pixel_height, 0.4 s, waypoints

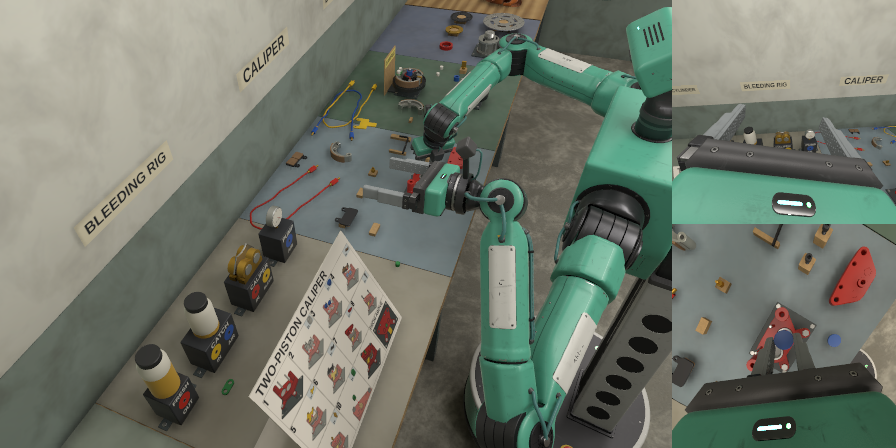R 213 988 1220, -8 94 33, 96 -1 29, 27. L 51 600 708, -90 7 44, 44 22 87, 110. Base. Camera 1099, -4 71 70, 100 6 0

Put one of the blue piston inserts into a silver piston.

R425165102500500501473 L383176499500500500500 B500500500
